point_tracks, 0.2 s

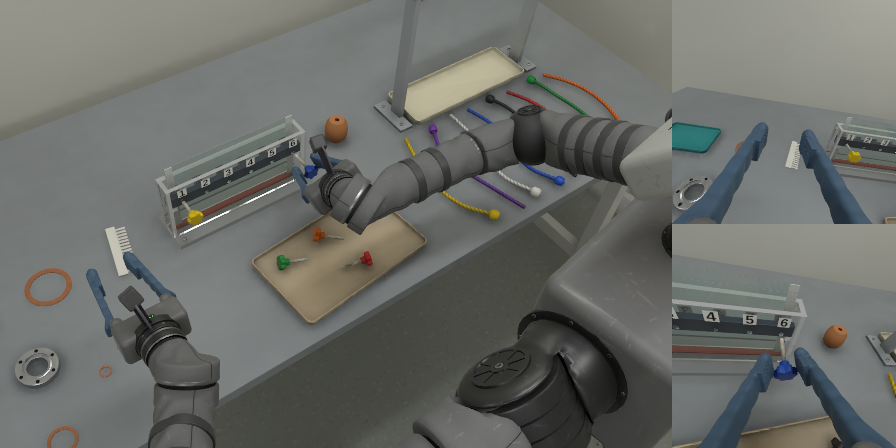R -52 -107 1395, -36 -30 88, 78 -61 11, 28. L -337 74 1102, -57 -53 63, 82 -42 39, 42. Camera 1118, 5 -63 -77
0: (329.9, 183.0, 1.289)
1: (298.1, 174.8, 1.393)
2: (317.8, 159.7, 1.398)
10: (145.4, 320.2, 1.027)
11: (132.1, 262.6, 1.114)
12: (93.5, 281.0, 1.090)

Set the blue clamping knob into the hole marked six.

0: (329.1, 182.2, 1.290)
1: (303.3, 170.1, 1.395)
2: (311.5, 163.8, 1.397)
